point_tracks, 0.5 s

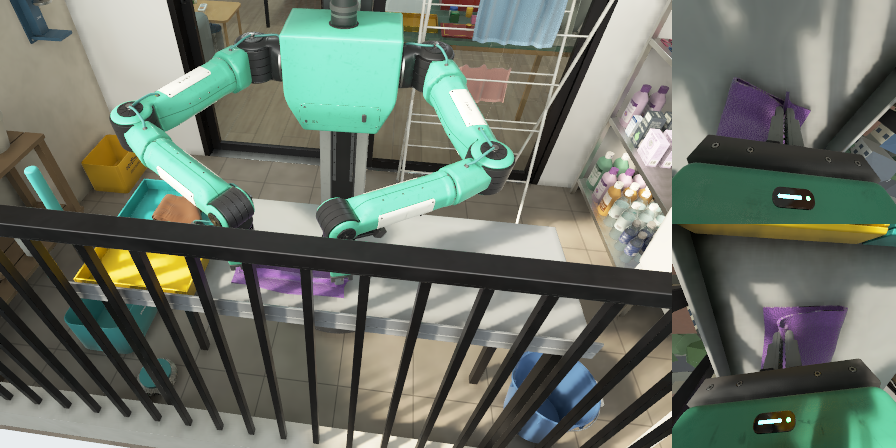R -206 104 1023, 2 64 77, -8 -77 64, 5. L 6 125 1008, 1 63 78, 13 77 -62, 3. Base. Camera 829, 1 -71 -71
0: (238.5, 235.7, 0.931)
1: (247.8, 271.3, 1.015)
2: (248.3, 262.4, 1.031)
10: (337.3, 246.6, 0.914)
11: (338.3, 281.0, 1.000)
12: (337.0, 272.6, 1.015)
base: (0.000, 0.000, 0.000)

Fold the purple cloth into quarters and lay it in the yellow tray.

0: (237.6, 233.5, 0.921)
1: (243.9, 283.4, 0.975)
2: (246.2, 258.1, 1.031)
10: (337.6, 243.9, 0.904)
11: (338.4, 290.0, 0.966)
12: (335.2, 271.3, 1.006)
